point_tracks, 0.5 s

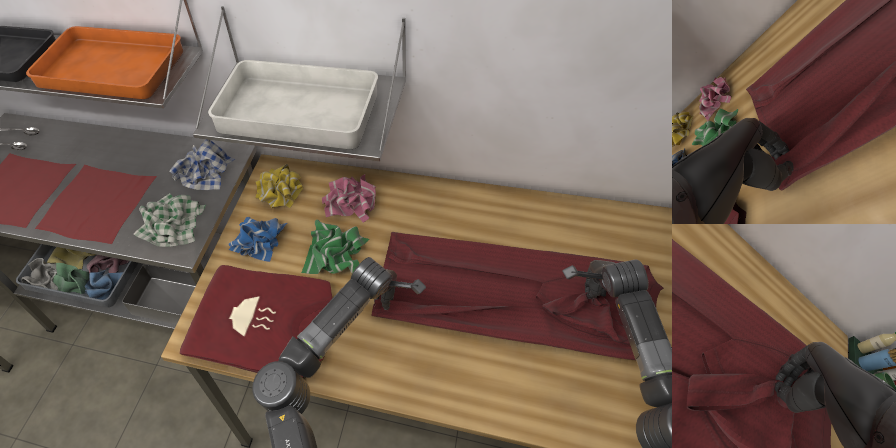R 623 171 1396, 8 69 72, 24 -71 66, 0, tips 17 45 122, 21 59 125, 5 57 124, -12 54 121, -27 57 109. L 129 202 1448, 5 76 64, -25 63 -73, 1, tips 16 -41 123, 20 -57 125, 4 -57 125, -12 -52 122, -28 -55 110. Base. Camera 1293, -10 -62 -78
0: (603.3, 261.5, 1.309)
1: (590.6, 296.4, 1.389)
2: (590.2, 289.9, 1.402)
3: (0.017, 0.045, 0.122)
4: (0.021, 0.059, 0.125)
5: (0.005, 0.057, 0.124)
6: (-0.012, 0.054, 0.121)
7: (-0.027, 0.057, 0.109)
10: (386.0, 269.1, 1.371)
11: (385.1, 306.0, 1.441)
12: (386.6, 299.8, 1.456)
13: (0.016, -0.041, 0.123)
14: (0.020, -0.057, 0.125)
15: (0.004, -0.057, 0.125)
16: (-0.012, -0.052, 0.122)
17: (-0.028, -0.055, 0.110)
base: (0.000, 0.000, 0.000)

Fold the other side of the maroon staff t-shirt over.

0: (603.2, 263.4, 1.304)
1: (590.5, 295.6, 1.391)
2: (590.2, 283.7, 1.409)
3: (0.015, 0.032, 0.124)
4: (0.021, 0.061, 0.125)
5: (0.004, 0.062, 0.125)
6: (-0.012, 0.062, 0.121)
7: (-0.027, 0.063, 0.109)
10: (385.2, 271.0, 1.365)
11: (385.1, 305.3, 1.443)
12: (387.5, 294.6, 1.464)
13: (0.015, -0.032, 0.124)
14: (0.021, -0.060, 0.125)
15: (0.004, -0.061, 0.125)
16: (-0.012, -0.060, 0.122)
17: (-0.028, -0.063, 0.110)
